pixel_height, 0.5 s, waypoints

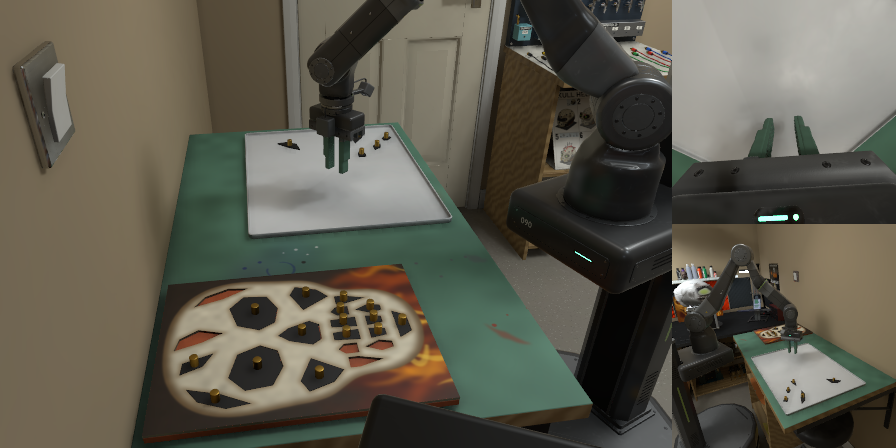R -1 502 1092, 0 100 0, 76 0 -65, 26. Base. Camera 571, 0 51 86, 100 0 0

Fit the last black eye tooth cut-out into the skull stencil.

R358140050500498499500 B500500500
